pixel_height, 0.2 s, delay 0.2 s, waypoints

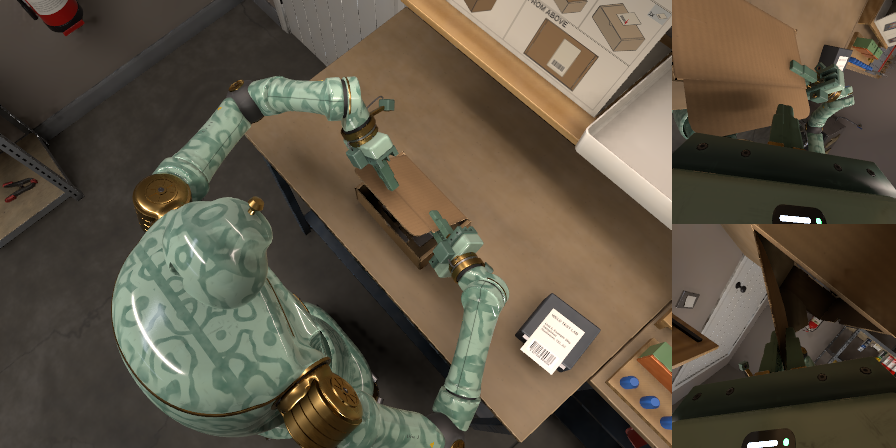R 85 1083 408, -41 23 88, -51 75 -43, 8. L -3 984 452, 40 78 -48, 53 -62 -57, 0. Base. Camera 1225, -11 93 35, 99 12 0

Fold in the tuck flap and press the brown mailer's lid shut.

R433217142500501501492 L400195234505504501501
